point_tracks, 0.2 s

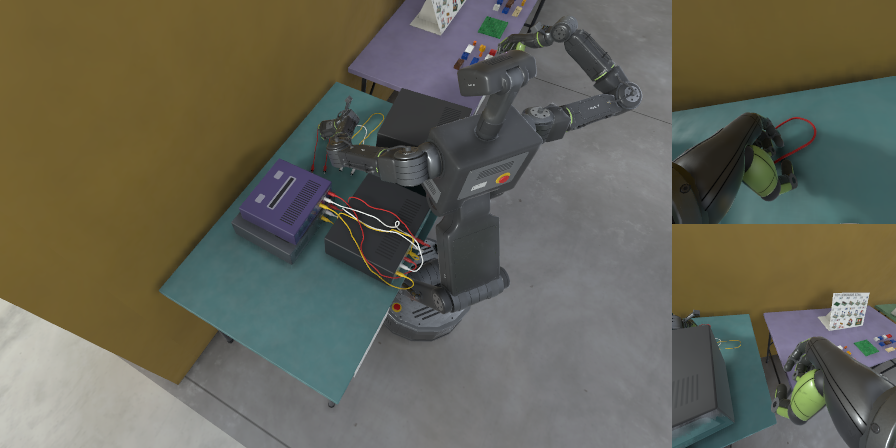R 610 -596 1484, -39 60 70, -37 -79 48, 11, tips 17 29 106, 17 65 108, 6 43 74, -10 40 66, -21 39 59. L -26 -419 1860, 10 19 98, 99 12 -12, 11, tips 18 -28 106, 18 -65 107, 6 -44 74, -10 -40 66, -21 -39 59. Base. Camera 1391, 0 -51 -86
0: (524.3, 30.6, 1.401)
1: (503.3, 63.7, 1.477)
2: (498.6, 58.6, 1.492)
3: (0.017, 0.029, 0.106)
4: (0.017, 0.065, 0.108)
5: (0.006, 0.043, 0.074)
6: (-0.010, 0.040, 0.066)
7: (-0.021, 0.039, 0.059)
10: (326.3, 120.7, 1.743)
11: (332.8, 132.5, 1.858)
12: (326.1, 131.8, 1.862)
13: (0.018, -0.028, 0.106)
14: (0.018, -0.065, 0.107)
15: (0.006, -0.044, 0.074)
16: (-0.010, -0.040, 0.066)
17: (-0.021, -0.039, 0.059)
base: (0.000, 0.000, 0.000)

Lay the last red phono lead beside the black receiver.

0: (524.3, 30.6, 1.401)
1: (503.4, 63.6, 1.477)
2: (498.6, 58.6, 1.492)
3: (0.016, 0.028, 0.106)
10: (326.5, 121.8, 1.747)
11: (333.0, 133.4, 1.863)
12: (326.2, 132.7, 1.866)
13: (0.018, -0.027, 0.107)
